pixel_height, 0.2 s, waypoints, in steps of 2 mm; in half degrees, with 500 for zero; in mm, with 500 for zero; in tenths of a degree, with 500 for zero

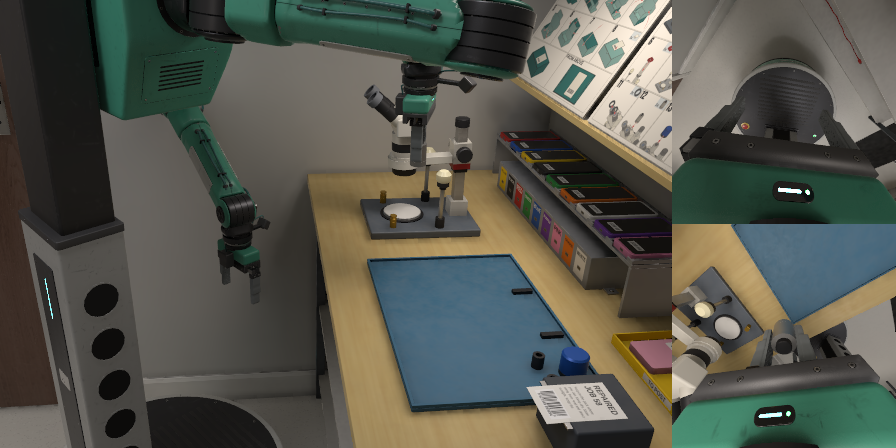R 169 433 1246, 4 100 1, -27 2 -96, 31. L -220 843 1399, 0 100 0, 68 0 -73, 110. Base. Camera 1494, 1 43 90, 100 -2 0

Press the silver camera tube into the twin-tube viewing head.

R415128545501501499470 L239287326500500500500 B500500500
